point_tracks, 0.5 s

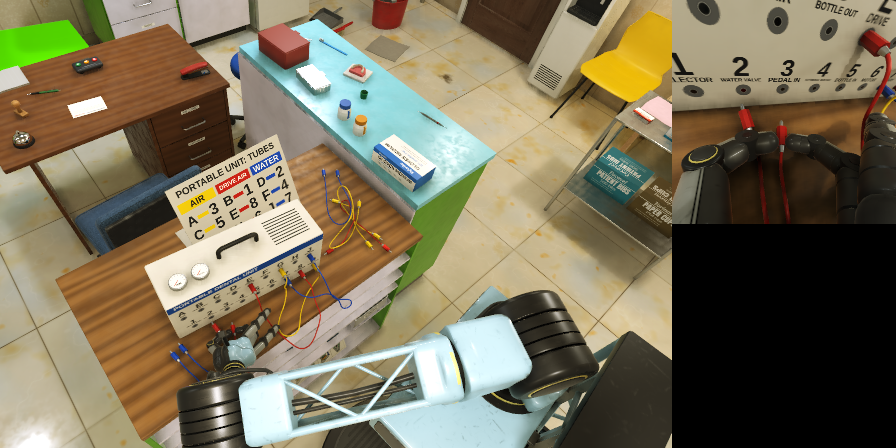R -310 325 1333, -21 -37 91, 96 -27 11, 7, tips 0 -19 158, 30 111 168, 0 12 160, -30 122 159. Base. Camera 1303, 9 -59 -80
0: (233.3, 354.3, 1.224)
1: (229.2, 330.6, 1.331)
2: (237.8, 327.9, 1.334)
3: (0.000, -0.019, 0.158)
4: (0.030, 0.111, 0.168)
5: (0.000, 0.012, 0.160)
6: (-0.030, 0.122, 0.159)
base: (0.000, 0.000, 0.000)

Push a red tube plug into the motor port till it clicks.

0: (234.1, 350.3, 1.185)
1: (230.9, 325.6, 1.292)
2: (237.5, 323.5, 1.294)
3: (0.000, -0.002, 0.148)
4: (0.030, 0.108, 0.170)
5: (0.000, -0.012, 0.144)
6: (-0.030, 0.108, 0.168)
